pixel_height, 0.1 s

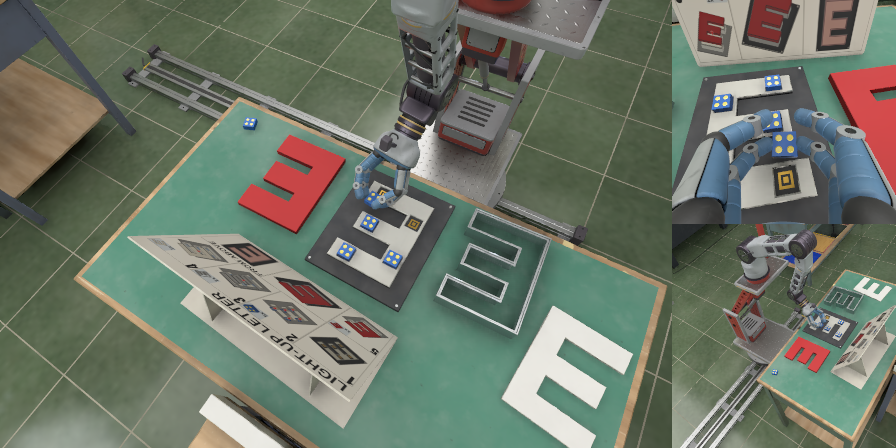R 24 736 433, -48 64 -60, -78 0 63, 23, tips 18 -19 146, 18 19 147, -18 21 147, -18 -21 147. Base. Camera 801, -7 89 45, 100 7 0

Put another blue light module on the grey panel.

R393206065500492500501t500500500i500500500m500489497r500510497
